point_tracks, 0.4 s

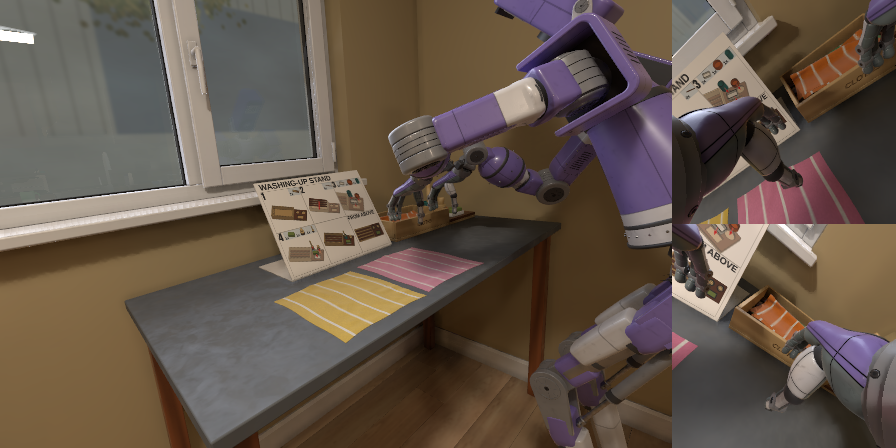R 377 -55 1148, 7 97 23, -61 -15 78, 76, tips 15 1 125, 21 92 125, 4 93 125, -13 92 122. L 233 -19 1042, 6 97 23, 61 15 -78, 76, tips 15 -1 124, 21 -92 125, 4 -92 125, -12 -93 122. Base. Camera 329, -8 -97 -21
0: (442.2, 173.4, 1.120)
1: (453.9, 209.1, 1.110)
2: (430.4, 206.1, 1.185)
3: (0.015, 0.001, 0.125)
4: (0.021, 0.092, 0.125)
5: (0.004, 0.093, 0.125)
6: (-0.013, 0.092, 0.122)
10: (407.4, 179.6, 1.014)
11: (419.9, 219.2, 1.005)
12: (396.3, 215.2, 1.079)
13: (0.015, -0.001, 0.124)
14: (0.021, -0.092, 0.125)
15: (0.004, -0.092, 0.125)
16: (-0.012, -0.093, 0.122)
base: (0.000, 0.000, 0.000)

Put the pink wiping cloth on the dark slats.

0: (439.9, 179.6, 1.061)
1: (452.6, 217.2, 1.051)
2: (427.8, 213.8, 1.125)
3: (0.015, 0.002, 0.125)
6: (-0.013, 0.093, 0.122)
10: (402.8, 187.1, 0.956)
11: (416.4, 229.1, 0.946)
12: (391.7, 224.4, 1.020)
14: (0.021, -0.093, 0.125)
15: (0.004, -0.093, 0.125)
